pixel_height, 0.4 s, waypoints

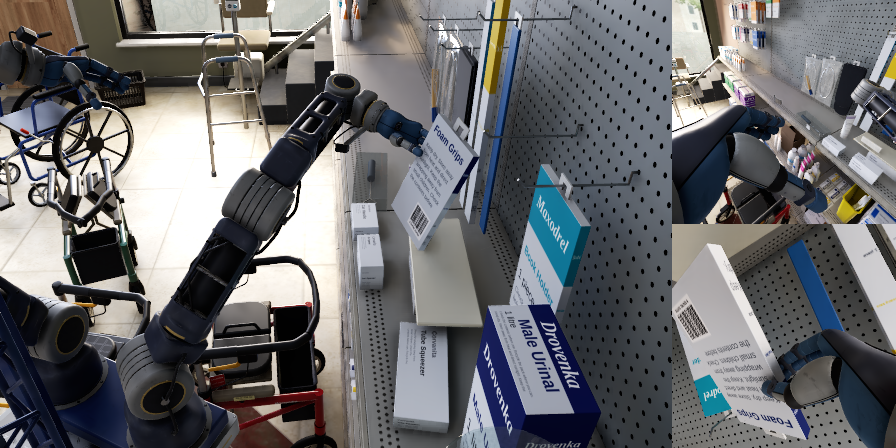R 161 513 949, 39 -2 -92, 82 45 34, 9, tips 13 27 104, 17 49 105, 3 48 105, -11 45 103. L -408 394 968, 78 61 -14, -20 2 -98, 81, tips 13 10 103, 18 -89 104, 3 -89 105, -11 -90 102. Camera 837, -1 58 82, 100 1 0

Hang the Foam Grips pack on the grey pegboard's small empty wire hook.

R427152325500500499491t499518494i500488495m500497499r501497499 L110092443500500500500
